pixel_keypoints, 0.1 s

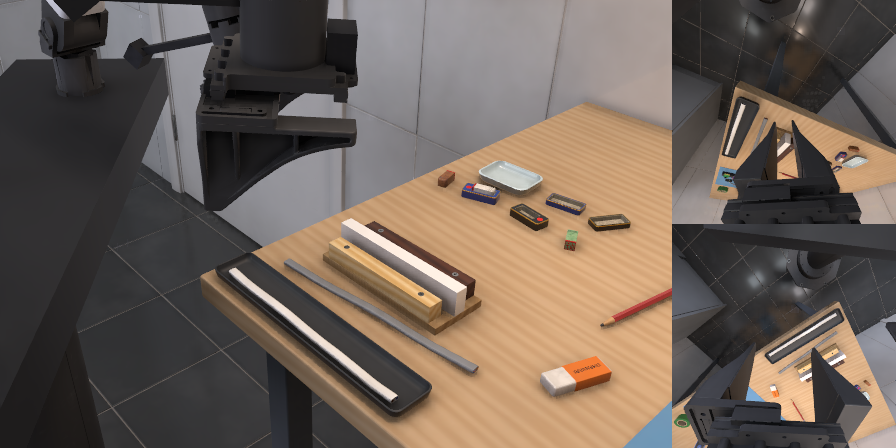R -86 -41 541, -7 82 56, -2 -56 83, 75. L -112 -82 827, 24 89 38, 29 -44 85, 21. Camera 474, 0 -85 -53

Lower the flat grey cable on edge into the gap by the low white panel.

R379175500 L379262488436404473413427471
